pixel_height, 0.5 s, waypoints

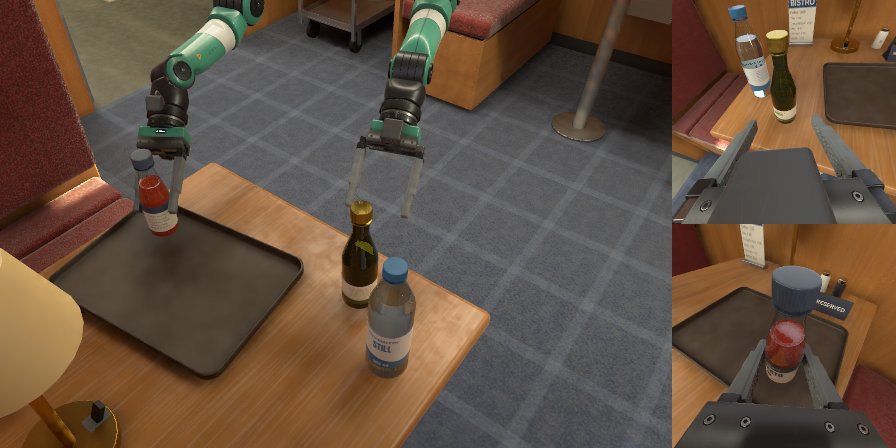R -314 616 692, -5 53 -85, -100 0 6, 48. L 61 587 657, -25 54 -81, -95 0 30, 80. Base. Camera 704, -1 69 72, 100 1 0

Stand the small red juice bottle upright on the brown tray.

R156210077497500500490 L377204117 B500500500
